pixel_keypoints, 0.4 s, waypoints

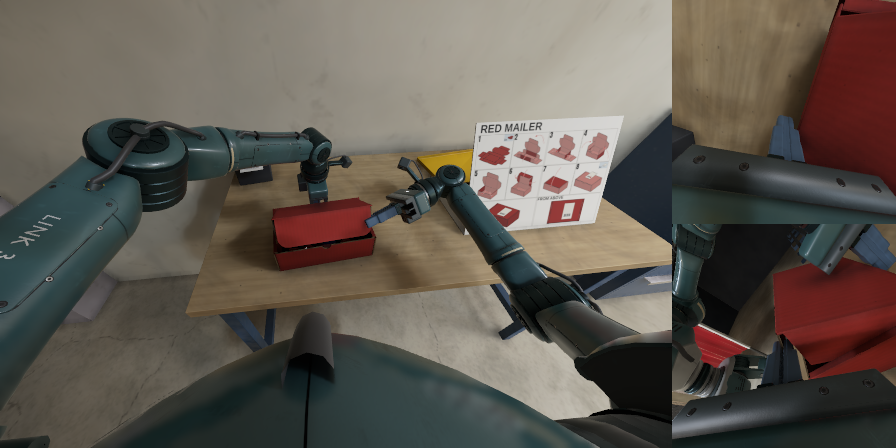R 79 -6 517, -89 45 -5, -16 -20 97, 2. L -58 -65 665, -5 49 87, 19 86 -47, 0. Base. Head -5 46. Camera 496, 0 -69 -72

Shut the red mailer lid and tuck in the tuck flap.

R578460500534495508532493495 L478429511480473509479465509 B500500500
